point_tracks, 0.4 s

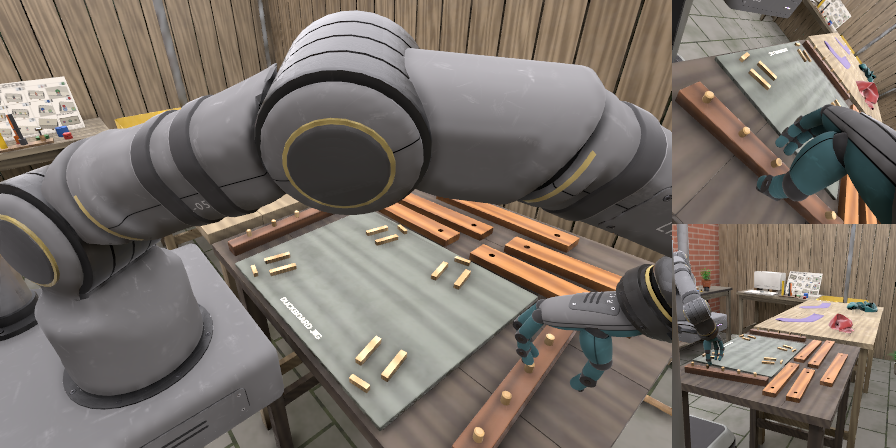R 237 156 395, 6 86 50, -67 -34 66, 36, tips 13 15 105, 18 63 105, 3 64 105. Base. Camera 419, -6 -86 -50
0: (583.3, 279.1, 0.335)
1: (581.0, 381.7, 0.376)
2: (526.0, 351.0, 0.414)
3: (0.013, 0.015, 0.105)
4: (0.018, 0.063, 0.105)
5: (0.003, 0.064, 0.105)
base: (0.000, 0.000, 0.000)

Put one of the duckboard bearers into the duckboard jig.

0: (556.5, 282.4, 0.386)
1: (557.1, 372.2, 0.428)
2: (510.4, 345.8, 0.465)
4: (0.018, 0.063, 0.106)
